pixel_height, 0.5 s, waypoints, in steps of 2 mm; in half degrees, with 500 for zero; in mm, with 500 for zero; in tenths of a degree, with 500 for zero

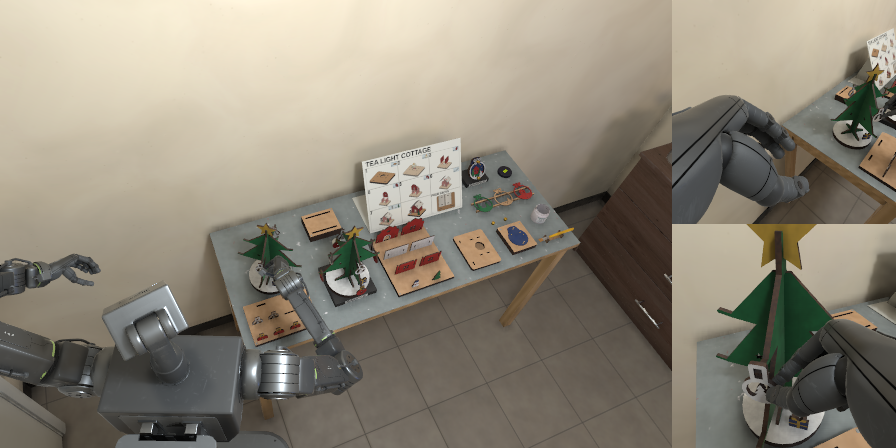R -155 1444 868, -62 76 20, 31 1 95, 0, tips 13 33 104, 14 46 106, 6 37 57, -8 34 50, -18 34 46. L -594 1217 695, 64 76 -6, -9 0 -100, 27, tips 13 -20 105, 18 -59 106, 4 -59 105, -10 -59 102, -23 -61 92. Base. Camera 2436, 4 80 59, 100 -5 0

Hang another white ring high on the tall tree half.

R266266493500496500501t501506498i501494497m500500500r500500500l500500500 L092275609500500500501t500500500i500499499m500500500r500501500l500500500
